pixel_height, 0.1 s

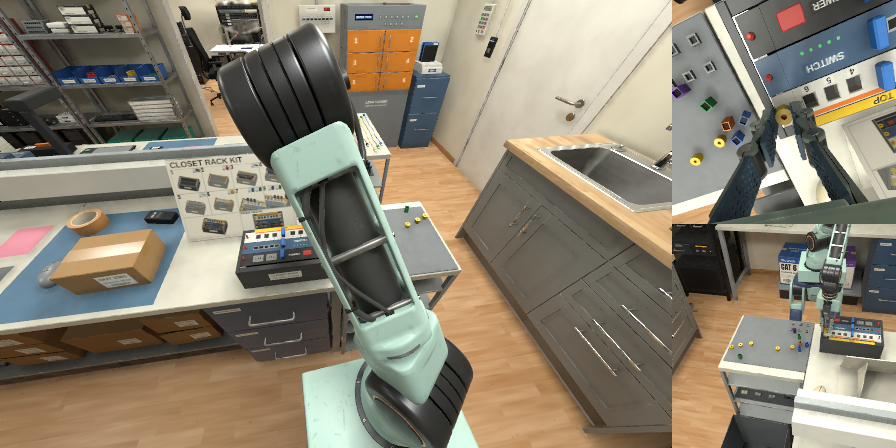R -59 540 513, 0 100 1, -100 0 -2, 18. Base. Camera 676, 0 72 69, 100 0 0

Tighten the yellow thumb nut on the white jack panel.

R317223135500558500482 B500500500
